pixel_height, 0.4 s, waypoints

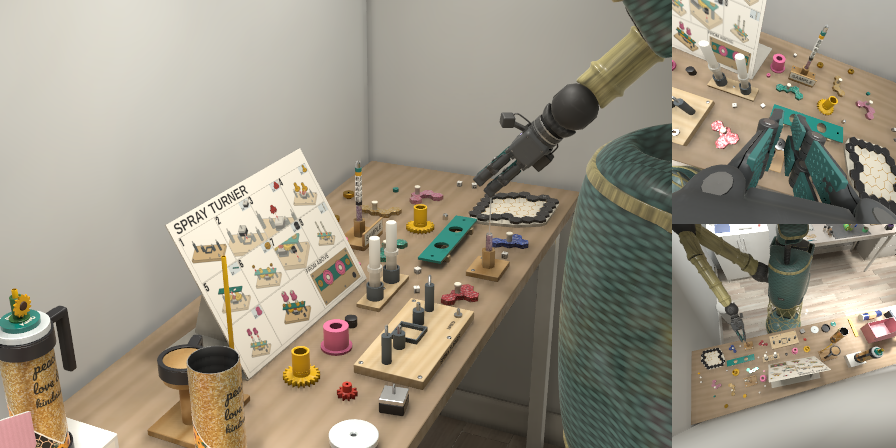R 288 723 1778, -62 74 27, 40 0 92, 13. Base. Camera 926, -1 41 91, 100 3 0

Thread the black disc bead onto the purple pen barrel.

R487208141500500500487 B500500500
